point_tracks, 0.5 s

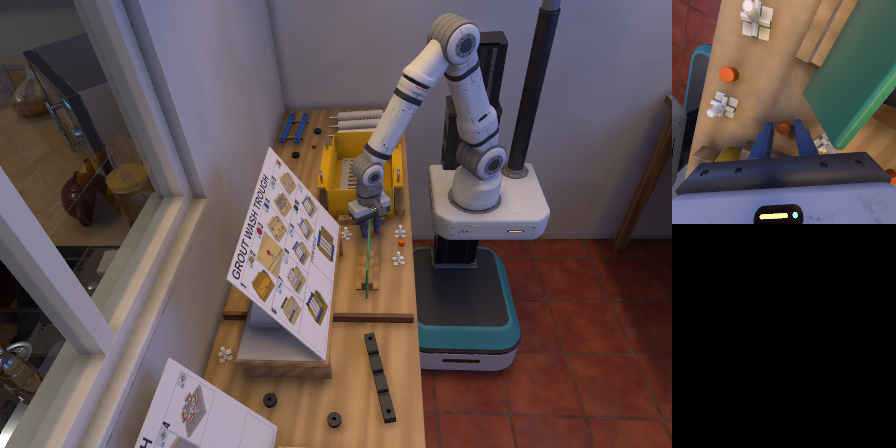R 101 23 1371, 8 73 68, -90 35 -27, 30. Base. Camera 964, -8 -74 -67
0: (368.1, 199.5, 1.290)
1: (376.8, 227.8, 1.378)
2: (362.1, 233.8, 1.365)
base: (0.000, 0.000, 0.000)

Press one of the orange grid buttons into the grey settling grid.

0: (368.0, 199.8, 1.291)
1: (372.4, 229.9, 1.374)
2: (366.4, 232.2, 1.369)
